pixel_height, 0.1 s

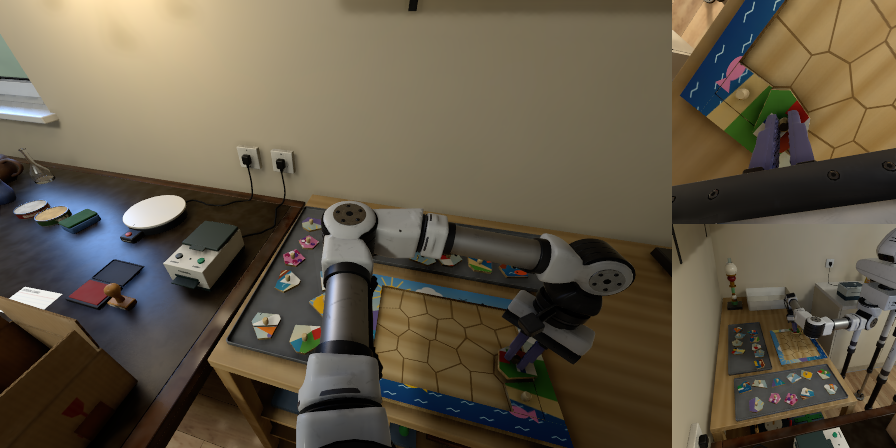R 341 510 237, -16 98 -13, -65 0 76, 11. Base. Camera 560, 0 62 78, 100 0 0

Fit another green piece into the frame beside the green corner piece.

R513359040500500500489 B500500500
